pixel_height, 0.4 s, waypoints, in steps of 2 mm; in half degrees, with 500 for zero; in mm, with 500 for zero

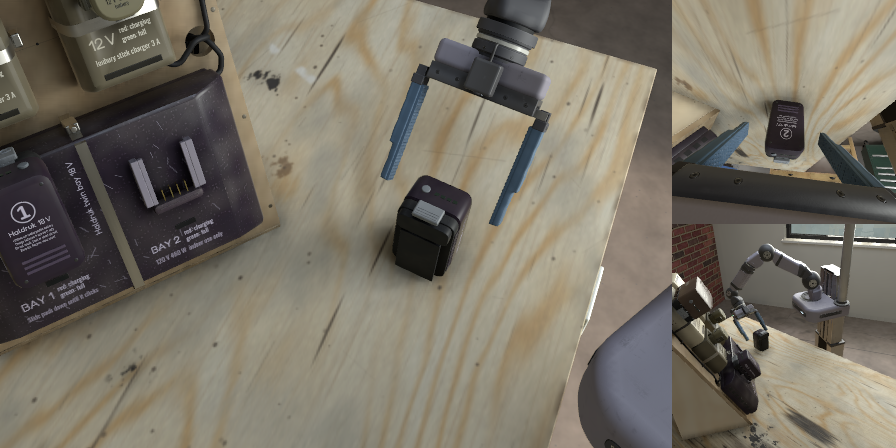R 135 795 603, -34 71 -62, 88 0 -48, 128. Camera 1739, 1 82 57, 100 -1 0

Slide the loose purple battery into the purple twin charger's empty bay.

R430223457500501502465
